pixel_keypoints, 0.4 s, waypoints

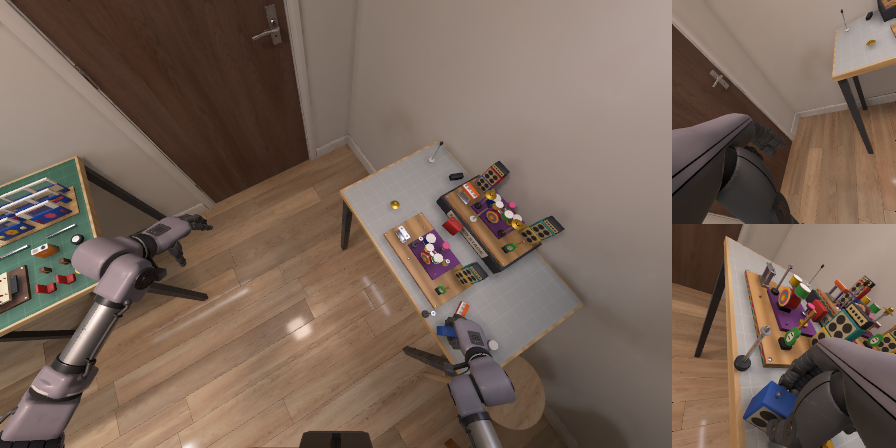R 358 338 797, 0 36 93, 15 -92 36, 23, tips 14 27 124, 22 65 126, 5 66 125, -11 40 62, -27 38 56. L -392 55 705, 0 36 93, -38 86 -34, 96, tips 15 12 123, 26 -105 124, 5 -106 125, -16 -106 122, -40 -102 103. Base. Head 0 69. Camera 1707, 0 -36 -93

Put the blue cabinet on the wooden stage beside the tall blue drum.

R641661432619667445619652439t502514496i499492498m500494498r500501495l500501497 L332507499347556501370501499t500500500i500500500m500500500 B500500500
